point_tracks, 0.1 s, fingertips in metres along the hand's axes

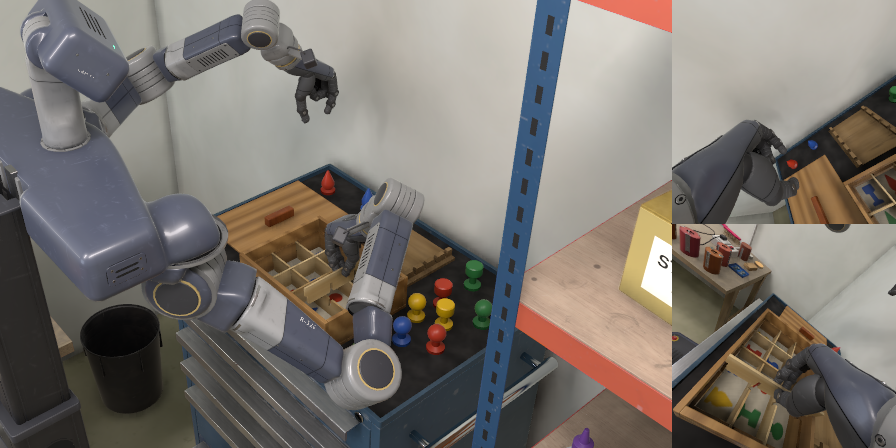R 13 82 1573, -2 80 60, -64 -47 60, 0, tips 15 39 124, 24 53 125, 6 53 125, -10 42 56, -22 41 51. L -38 -220 1662, 0 81 58, -76 38 -53, 24, tips 15 -20 124, 15 -74 125, 6 -43 74, -10 -40 66, -22 -39 60. Base. Camera 1090, 0 -81 -58
0: (343.7, 215.3, 1.500)
1: (345.2, 269.8, 1.567)
2: (338.3, 264.3, 1.579)
3 thumb: (0.015, 0.039, 0.124)
4 index: (0.024, 0.053, 0.125)
5 middle: (0.006, 0.053, 0.125)
6 ring: (-0.010, 0.042, 0.056)
7 little: (-0.022, 0.041, 0.051)
10: (315.3, 54.6, 1.592)
11: (307.1, 114.6, 1.651)
12: (324.4, 107.8, 1.674)
13 thumb: (0.015, -0.020, 0.124)
14 index: (0.015, -0.074, 0.125)
15 middle: (0.006, -0.043, 0.074)
16 ring: (-0.010, -0.040, 0.066)
17 little: (-0.022, -0.039, 0.060)
base: (0.000, 0.000, 0.000)

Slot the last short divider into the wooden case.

0: (343.2, 217.6, 1.499)
1: (344.6, 271.0, 1.568)
2: (337.9, 265.3, 1.580)
3 thumb: (0.017, 0.052, 0.119)
4 index: (0.022, 0.046, 0.123)
5 middle: (0.006, 0.047, 0.122)
7 little: (-0.021, 0.041, 0.052)
10: (315.3, 54.6, 1.592)
11: (307.0, 114.6, 1.650)
12: (324.4, 107.8, 1.674)
13 thumb: (0.015, -0.019, 0.125)
15 middle: (0.006, -0.044, 0.073)
17 little: (-0.021, -0.039, 0.060)
